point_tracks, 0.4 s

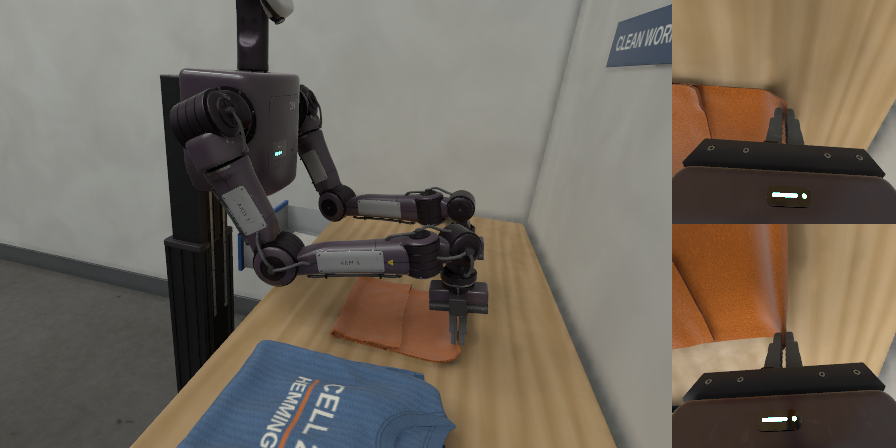R 253 236 850, 9 95 31, 95 1 -30, 4. L 329 151 1081, 9 94 32, 95 1 -30, 4. Base. Camera 1372, 7 -93 -36
0: (457.3, 284.6, 0.813)
1: (450.8, 336.0, 0.854)
2: (463.0, 337.1, 0.847)
10: (459.7, 237.9, 1.044)
11: (464.2, 280.5, 1.078)
12: (454.6, 280.0, 1.085)
base: (0.000, 0.000, 0.000)

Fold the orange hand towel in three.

0: (432.3, 265.5, 0.816)
1: (437.8, 318.5, 0.851)
2: (448.7, 317.8, 0.843)
10: (439.8, 223.5, 1.048)
11: (452.7, 265.4, 1.075)
12: (443.9, 266.4, 1.083)
